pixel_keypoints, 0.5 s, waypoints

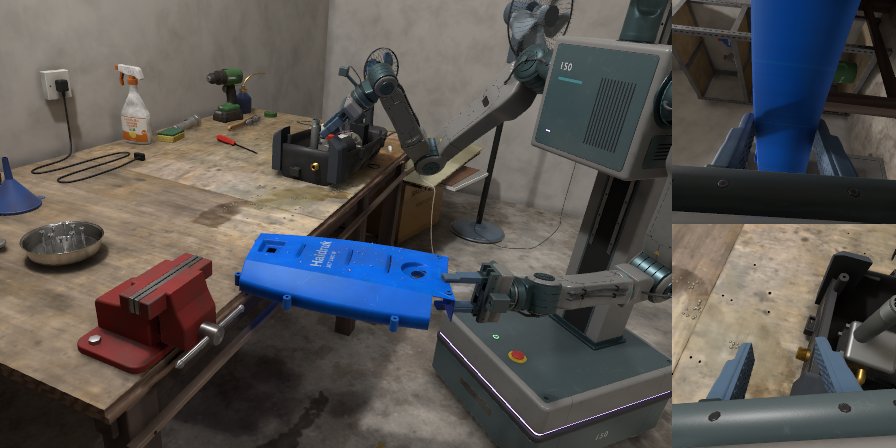R -27 -270 1361, -73 54 42, 11 -50 86, 56. L 209 130 917, -97 -6 -22, -14 90 41, 51. Camera 1087, 8 -91 -41

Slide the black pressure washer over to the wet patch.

R520311561485346575496341570 L663603499604619497612580502
